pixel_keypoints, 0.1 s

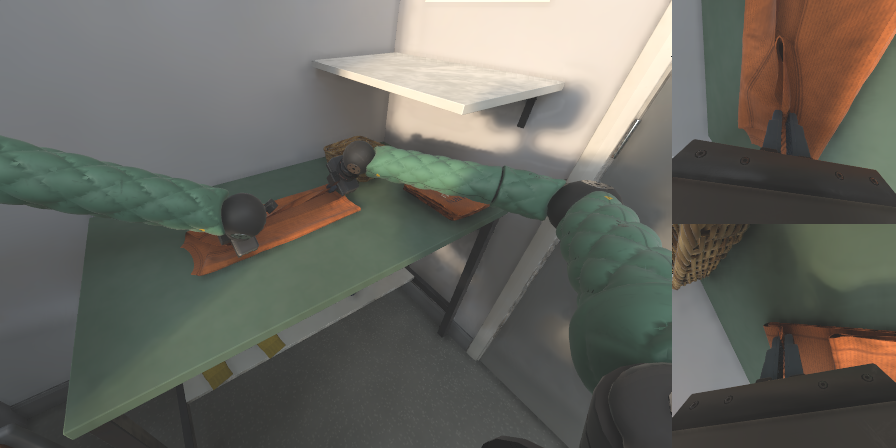R -16 -121 935, -38 28 88, 45 89 -9, 4. L -260 40 722, -39 26 88, 44 89 -7, 8. Base. Head -21 38. Camera 511, 0 -78 -62

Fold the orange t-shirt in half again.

R508419500492436501497453498 L402502498403532497395509499
